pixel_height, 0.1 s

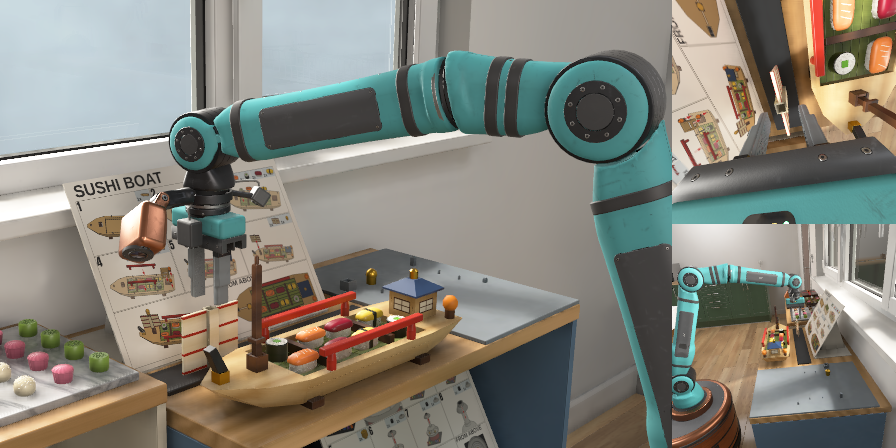R -174 472 1396, 0 100 0, 73 0 -68, 40. Camera 596, 1 25 97, 100 -2 0

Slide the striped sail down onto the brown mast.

R208292121500500501500
